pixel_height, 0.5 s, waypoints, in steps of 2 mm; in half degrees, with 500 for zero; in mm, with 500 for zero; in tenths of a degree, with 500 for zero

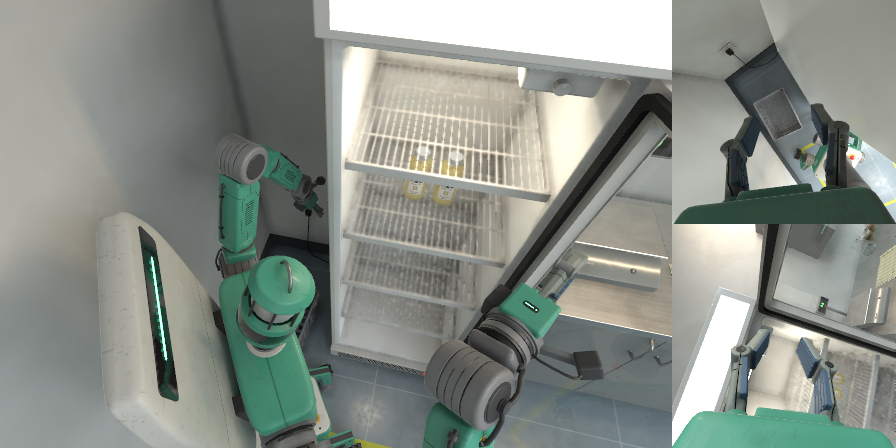R 309 463 265, 75 0 67, 8 99 -9, 37. L -90 1159 920, 17 95 25, 83 0 -56, 64. Base. Camera 2168, 0 81 59, 100 0 0

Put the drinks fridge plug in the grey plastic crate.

R529310787500500500500 L313229439500500500500 B500500500
